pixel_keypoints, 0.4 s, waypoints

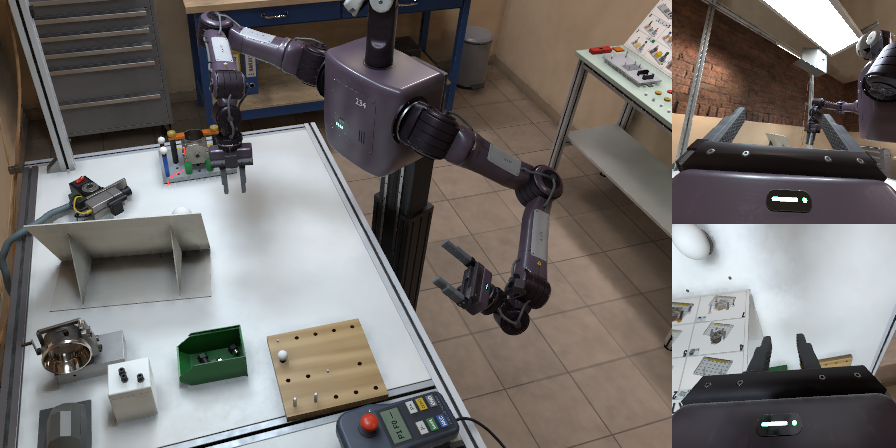R -274 -97 1705, 2 88 48, 99 -9 11, 35. L 238 87 1387, -77 -60 -21, 28 -62 73, 110. Base. Camera 1282, 3 -76 -65

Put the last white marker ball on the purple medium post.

R394384501 L644603501610528500600586500 B505549537
